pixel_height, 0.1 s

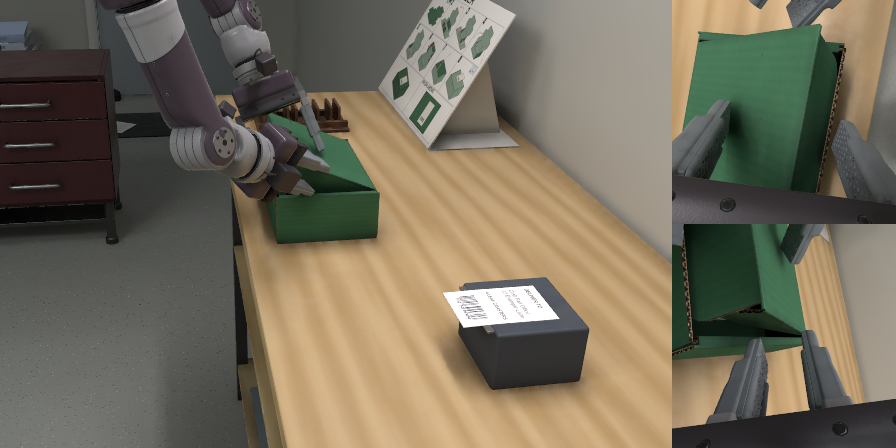R -23 453 1106, 58 45 68, 54 -84 10, 30. L -59 460 1202, 39 85 -35, -92 34 -19, 86. Base. Camera 571, 1 43 90, 100 -3 0

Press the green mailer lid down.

R321180127492506519511 L286161100500500501499 B500500500
